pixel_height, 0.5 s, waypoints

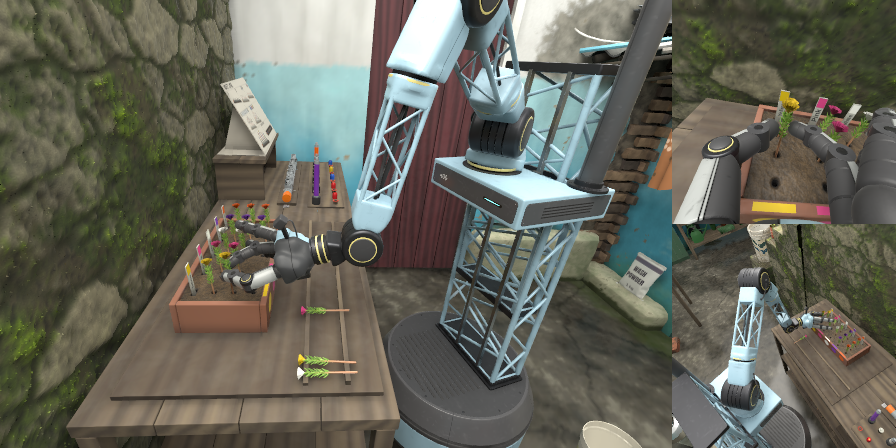R -199 410 594, -96 29 -1, -5 -16 99, 10, tips 0 -18 175, 30 117 164, 0 16 178, -30 118 163. Camera 553, 2 44 90, 100 -4 0

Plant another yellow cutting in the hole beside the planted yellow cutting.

R233276123500500500490t500502499i500502499m500498499r500502499
